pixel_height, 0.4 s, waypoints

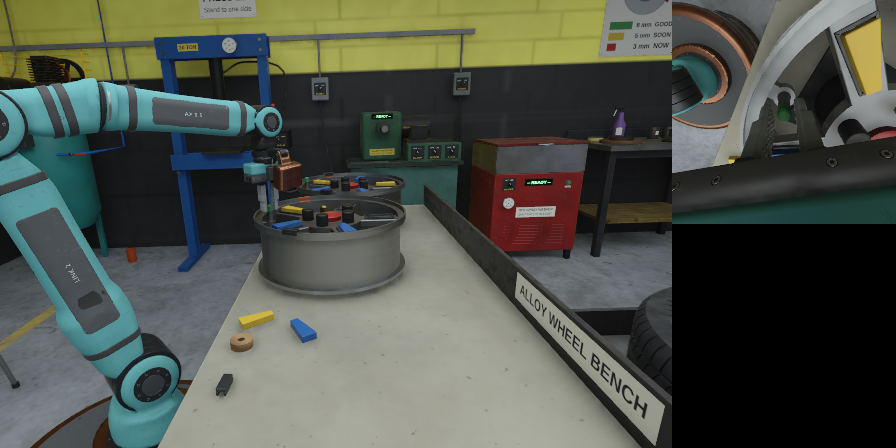R -191 252 1050, 0 100 0, 76 0 64, 23. Base. Camera 435, -1 28 96, 100 3 0

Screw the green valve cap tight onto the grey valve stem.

R268205183499393500500
